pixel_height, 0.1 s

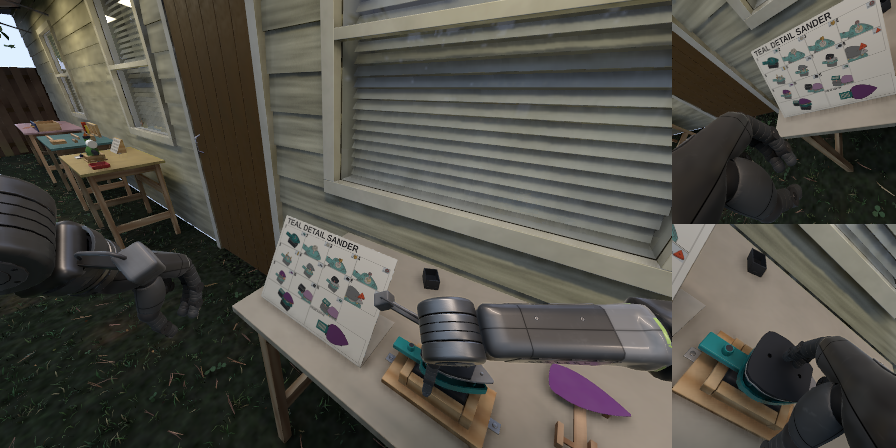R 195 458 309, 0 100 0, 65 0 76, 96, tips 15 -12 123, 24 106 124, 6 106 125, -10 41 66, -21 40 60. L -224 291 267, 0 100 0, -17 0 -99, 19, tips 15 -30 124, 24 -63 125, 7 -64 125, -10 -41 66, -21 -39 60. Base. Camera 615, 0 46 89, 100 0 0

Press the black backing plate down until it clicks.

R439363156500500500500t500501500i500500500m500501501l500500500 L178317323500500500501t500500500i500499501m500500500r500500500l501500500 B500500500
